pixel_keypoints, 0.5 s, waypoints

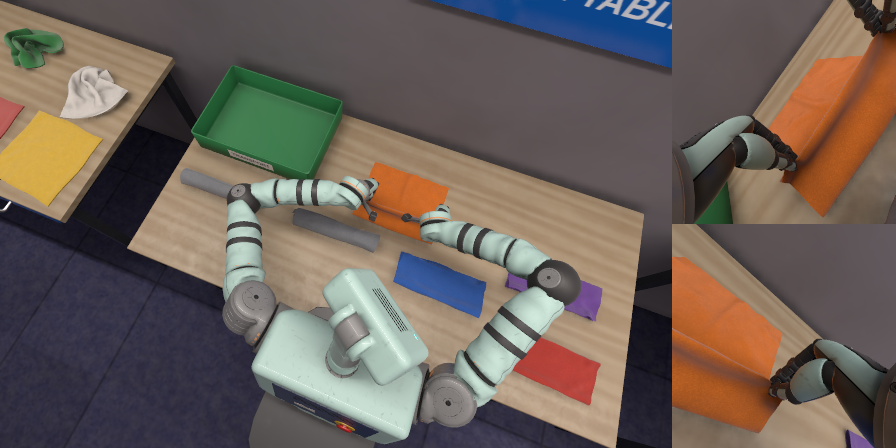R 294 -5 1120, -2 37 93, 61 -73 31, 0, tips 13 31 105, 18 41 105, 4 41 105. L 99 -80 1152, -2 37 93, -57 76 -32, 0, tips 10 -35 106, 18 -40 105, 2 -42 106. Base. Camera 1122, 0 -34 -94

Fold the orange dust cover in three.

R606468532594494532599483531t501520492i498487494m499495497 L535431528530459529535448529t505477492i499512494m502508496 B500500500
